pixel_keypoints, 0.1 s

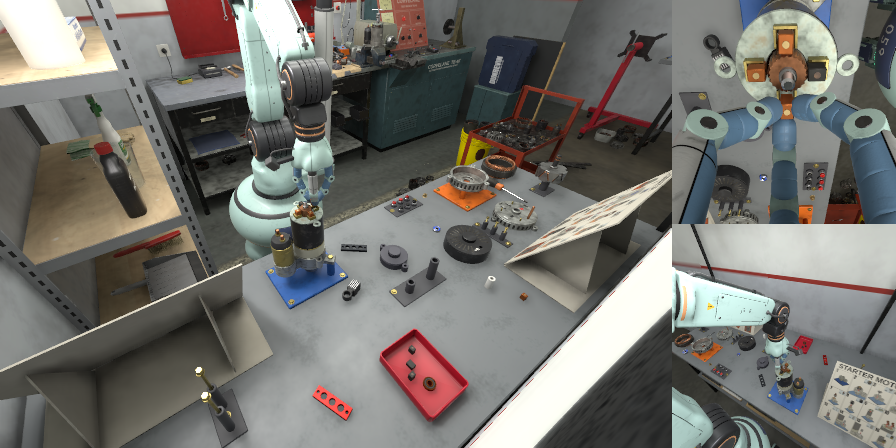R -49 -63 699, 1 76 65, -5 -64 76, 6, tips 0 -10 147, 12 8 147, -8 5 146. Base. Camera 658, -1 -76 -65

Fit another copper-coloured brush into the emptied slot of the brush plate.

R475393508478466511478459503t501508496i490490494m505497497 B500500500
